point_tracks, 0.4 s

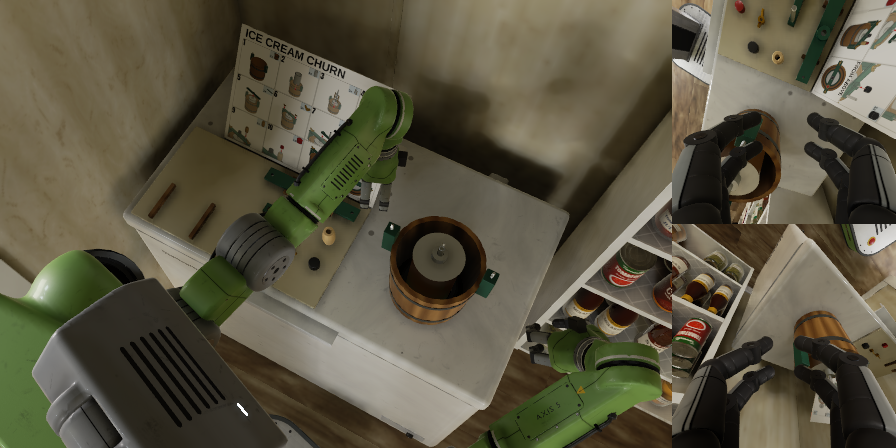R 372 196 1118, -9 -2 100, -98 18 -9, 22, tips 18 -19 147, 18 19 147, -18 19 147, -18 -19 147. L 80 -71 1272, 0 44 90, 13 -89 43, 48, tips 19 32 147, 18 -32 146, -18 -32 146, -18 32 147. Base. Camera 1370, 0 -43 -90
0: (581.0, 350.4, 0.998)
1: (559.9, 333.1, 1.120)
2: (537.1, 337.7, 1.116)
3: (0.018, -0.019, 0.147)
4: (0.018, 0.019, 0.147)
5: (-0.018, 0.019, 0.147)
6: (-0.018, -0.019, 0.147)
10: (379.0, 155.0, 1.164)
11: (377.1, 172.5, 1.287)
12: (373.4, 202.2, 1.258)
13: (0.019, 0.032, 0.147)
14: (0.018, -0.032, 0.146)
15: (-0.018, -0.032, 0.146)
16: (-0.018, 0.032, 0.147)
base: (0.000, 0.000, 0.000)

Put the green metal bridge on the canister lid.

0: (580.8, 350.3, 0.999)
1: (559.8, 333.0, 1.120)
2: (537.1, 337.6, 1.116)
10: (341.8, 147.8, 1.241)
11: (346.4, 165.4, 1.363)
12: (336.0, 192.3, 1.335)
13: (0.019, 0.033, 0.147)
16: (-0.018, 0.033, 0.147)
